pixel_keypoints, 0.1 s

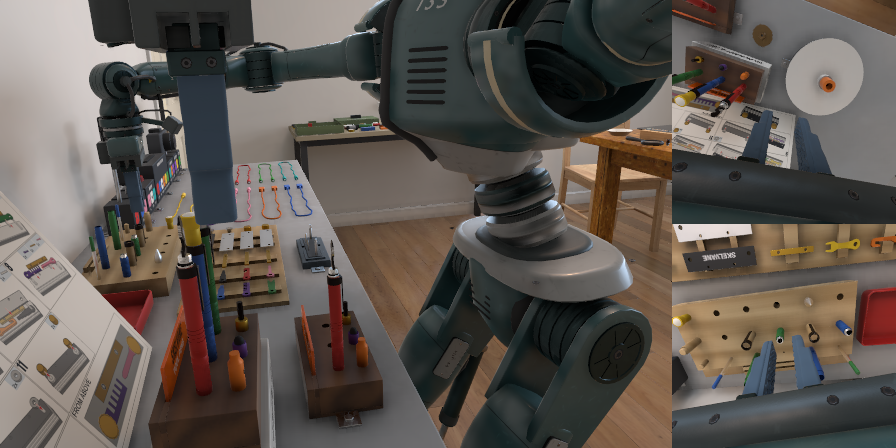R -353 -37 893, 6 95 31, 30 28 -91, 20. L -67 -18 275, 3 95 31, 24 30 -92, 27. Base. Camera 354, -5 -95 -30

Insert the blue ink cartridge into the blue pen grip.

R278363544293456542288464542 L351111500 B500500500
